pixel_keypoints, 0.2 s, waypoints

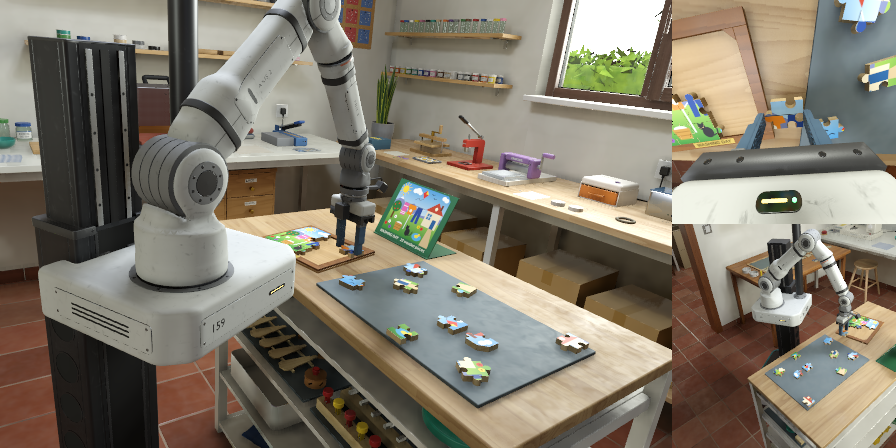R 32 54 1247, -8 95 31, 66 28 -70, 54. Base. Camera 507, 8 -95 -31

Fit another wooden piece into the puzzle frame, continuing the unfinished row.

R503450545491512540508523549 B500500500
